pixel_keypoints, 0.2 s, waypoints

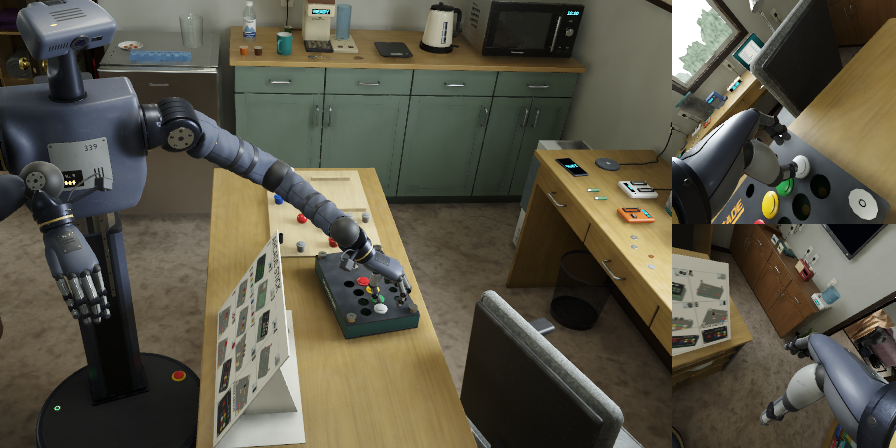R -452 132 1151, -7 83 55, 63 46 -62, 96, tips 15 -12 123, 21 106 124, 4 106 125, -13 107 122, -28 104 102. L 136 194 1606, 7 84 53, -98 -3 18, 34, tips 15 -22 124, 24 -71 125, 7 -72 125, -10 -42 58, -22 -41 53. Base. Camera 1130, 7 -83 -55

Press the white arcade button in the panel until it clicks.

R244526500t500500500 L552560502543615502567616500t500500500i500500501m500500500r500501505l500501504 B500500500
